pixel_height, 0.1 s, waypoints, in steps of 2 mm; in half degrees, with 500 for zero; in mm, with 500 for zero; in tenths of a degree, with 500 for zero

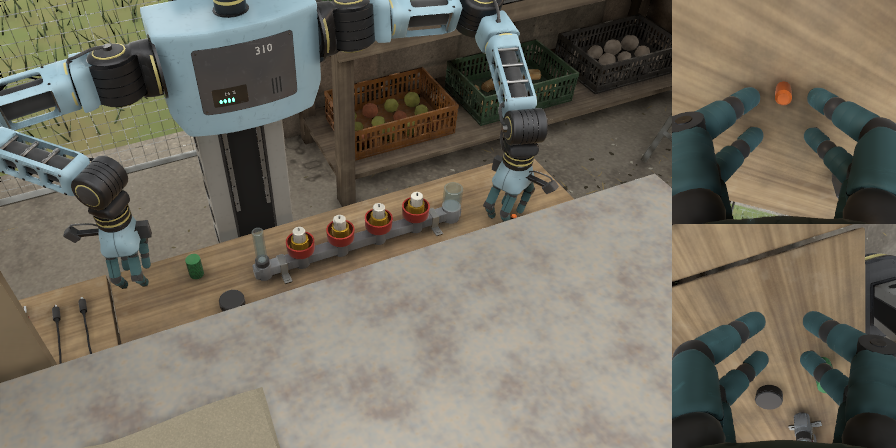R -404 893 783, 0 100 0, -11 0 99, 28, tips 19 -22 131, 19 22 131, -19 22 131, -19 -22 131. L 334 958 994, 0 100 0, -68 0 -73, 35, tips 19 25 131, 19 -26 131, -19 -26 131, -19 26 131. Base. Camera 1783, -2 70 71, 100 3 0

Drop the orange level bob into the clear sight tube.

R134271445500499500501t500500499i500500500m500501500r500500500 L505210411499500499501i500500500m500500500r500498500 B500500500
